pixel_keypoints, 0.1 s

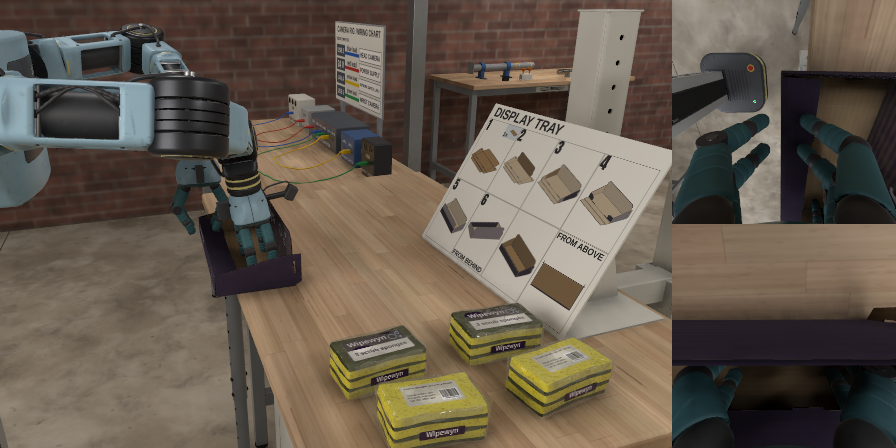R -140 64 1069, 13 91 39, 30 34 -89, 95, tips 18 -56 131, 19 56 131, -19 55 131, -19 -56 131. L -262 -1 1157, 2 95 30, 95 -11 28, 31, tips 19 24 131, 19 -23 131, -19 -24 131, -19 23 131. Base. Camera 460, -1 -93 -36

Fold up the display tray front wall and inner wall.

R410466502418537504430577500t500500500i500500500m500491502r500503501 L361431501381516508352521507t500503501i500499500m500500500r500500501 B500500500
